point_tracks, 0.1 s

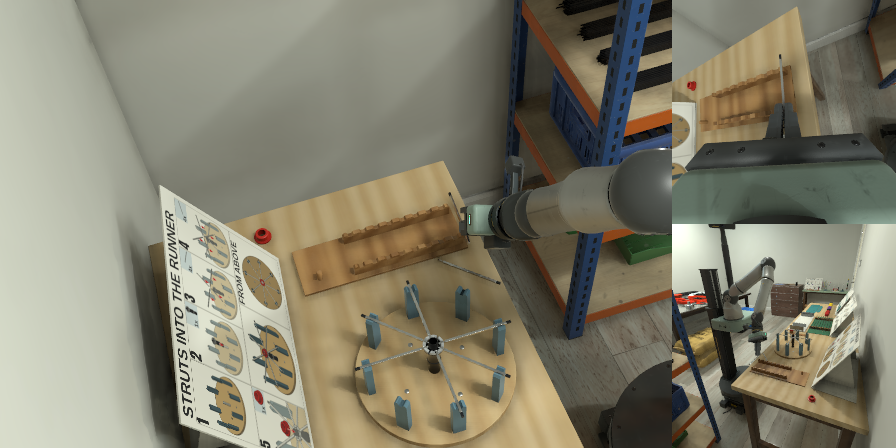R 230 5 1557, -36 10 93, 93 3 35, 2. Base. Camera 1313, -11 -61 -79
0: (503.6, 218.8, 1.445)
1: (461.4, 225.6, 1.553)
2: (472.7, 225.9, 1.561)
base: (0.000, 0.000, 0.000)

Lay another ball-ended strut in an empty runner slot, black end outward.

0: (508.8, 214.8, 1.454)
1: (459.4, 221.2, 1.554)
2: (468.6, 222.5, 1.563)
